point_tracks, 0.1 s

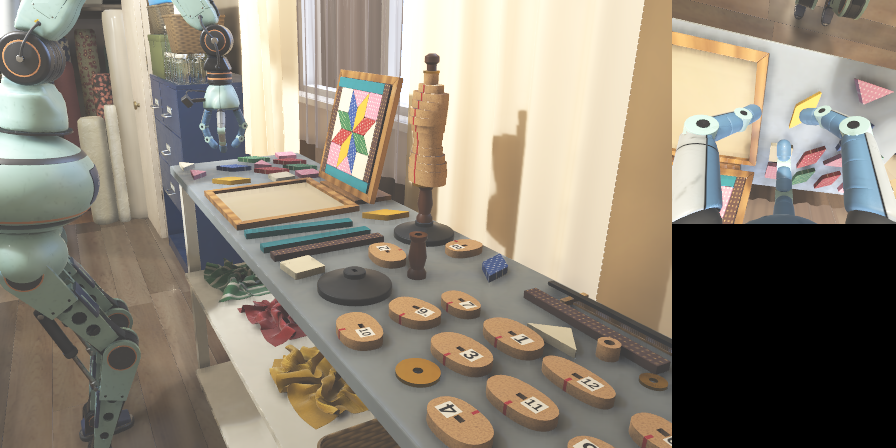R -284 -202 1415, 0 95 32, -13 -32 94, 47, tips 0 -37 146, 25 14 144, -25 14 144. Base. Camera 394, -1 -94 -33
0: (220.0, 95.3, 1.376)
1: (222.5, 146.0, 1.384)
2: (224.1, 141.1, 1.446)
3: (0.000, -0.037, 0.146)
4: (0.025, 0.014, 0.144)
5: (-0.025, 0.014, 0.144)
base: (0.000, 0.000, 0.000)

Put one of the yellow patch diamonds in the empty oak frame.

0: (222.2, 103.7, 1.402)
1: (224.2, 152.9, 1.416)
2: (226.6, 148.6, 1.466)
3: (0.000, -0.032, 0.145)
4: (0.024, 0.014, 0.144)
5: (-0.024, 0.014, 0.144)
